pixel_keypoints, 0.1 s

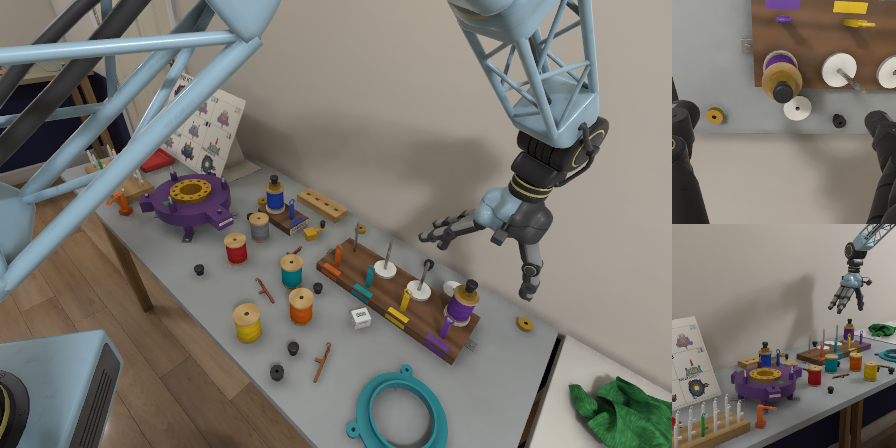R 293 80 652, -10 74 66, -75 -49 44, 152, tips 0 -89 176, 30 121 160, 0 86 179, -30 120 161. Base. Camera 645, 8 -77 -63

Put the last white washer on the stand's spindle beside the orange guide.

R670482518691581515614528509t500510499i500503497m500490499r500505496 B500500500
